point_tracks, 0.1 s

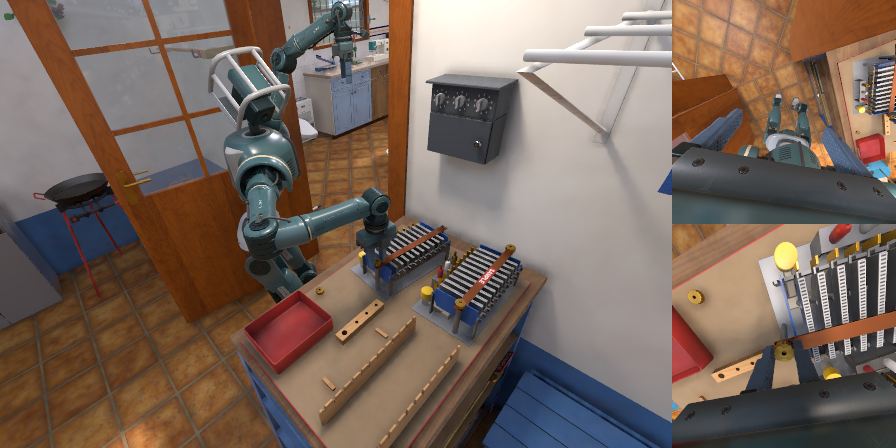R 123 109 954, 9 81 58, 85 -37 38, 27. L 39 -562 1213, 9 82 57, 14 55 -82, 110. Base. Camera 1683, -9 -82 -57
0: (375.2, 227.4, 0.884)
1: (369.7, 262.6, 0.945)
2: (382.1, 256.1, 0.963)
10: (342.9, 40.3, 1.145)
11: (348.3, 79.3, 1.160)
12: (342.5, 73.3, 1.266)
base: (0.000, 0.000, 0.000)

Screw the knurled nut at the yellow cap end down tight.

0: (375.8, 227.4, 0.884)
1: (373.1, 260.0, 0.953)
2: (379.8, 259.1, 0.953)
10: (343.1, 40.3, 1.145)
11: (348.5, 79.3, 1.160)
12: (342.7, 73.4, 1.266)
